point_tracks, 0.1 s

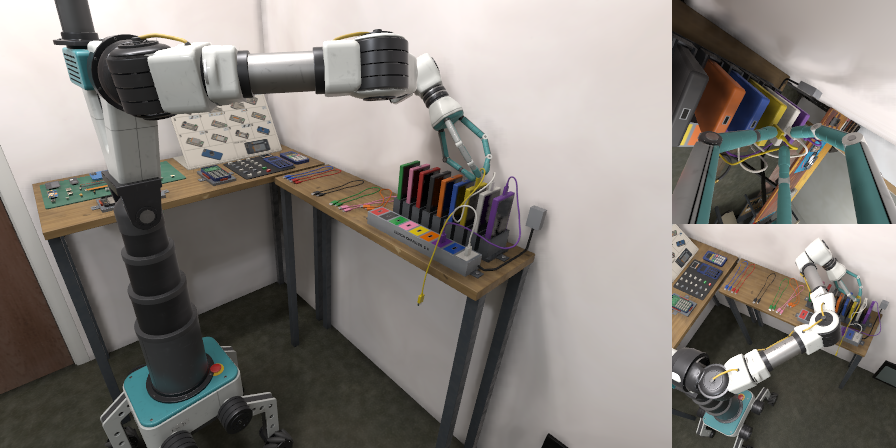R 343 -123 917, 43 89 -16, 45 -36 -82, 21, tips 0 -17 200, 14 8 199, -15 9 200. Base. Camera 1358, 0 -88 -47
0: (453.3, 129.9, 0.936)
1: (470.6, 176.1, 0.933)
2: (483.4, 168.1, 0.900)
3: (0.000, -0.017, 0.200)
4: (0.014, 0.008, 0.199)
5: (-0.015, 0.009, 0.200)
base: (0.000, 0.000, 0.000)

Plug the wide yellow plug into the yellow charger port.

0: (446.7, 116.1, 0.926)
1: (461.6, 164.0, 0.931)
2: (477.6, 154.3, 0.891)
3: (0.000, -0.021, 0.200)
4: (0.018, 0.011, 0.199)
5: (-0.018, 0.011, 0.200)
